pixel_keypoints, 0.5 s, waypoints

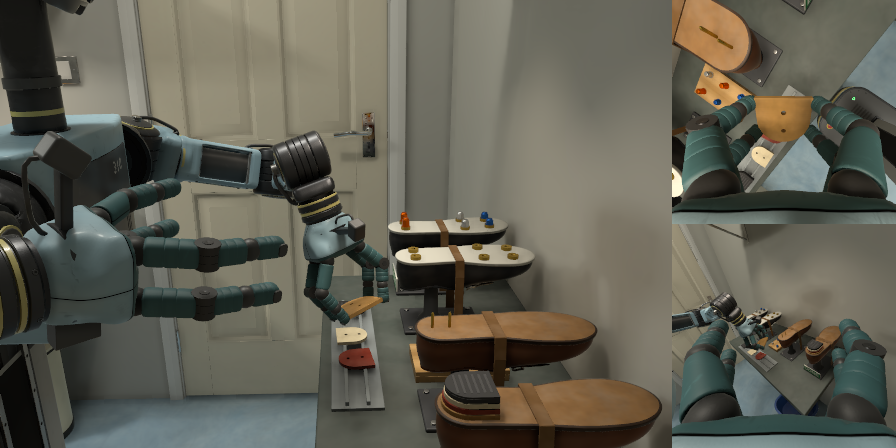R -97 11 458, 68 -18 71, 72 35 -60, 112, tips 19 -66 131, 19 66 131, -19 66 131, -19 -66 131. L 29 115 853, 35 93 14, -82 37 -44, 53, tips 19 34 131, 19 -35 131, -19 -32 131, -19 31 131. Base. Camera 541, -3 -95 -31

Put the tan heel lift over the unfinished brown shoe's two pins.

R218574501329477501429569500 L555475446570610444576586473t500485497i500525494m500520495r500480495
